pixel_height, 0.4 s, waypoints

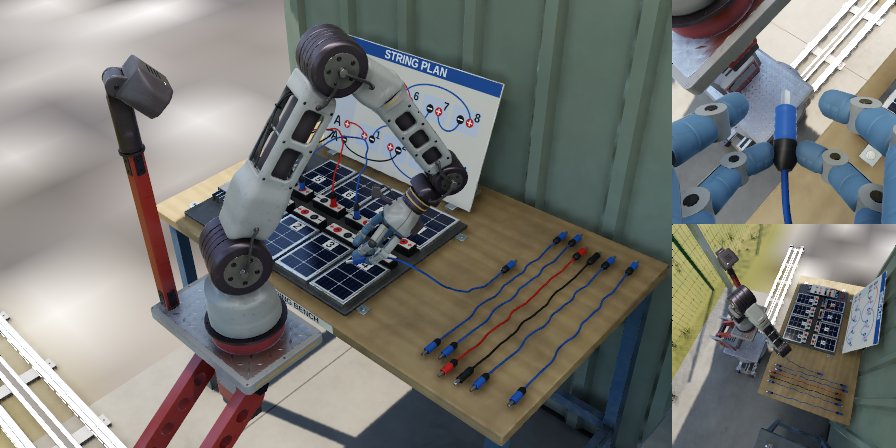R 4 1006 1297, -70 70 -13, 2 20 98, 43, tips 18 -29 147, 18 30 147, -18 14 145, -18 -14 144. Camera 1267, -3 58 81, 100 6 0

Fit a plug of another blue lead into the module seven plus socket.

R337208363503546485499t500500500i500500500m500481492r500518492
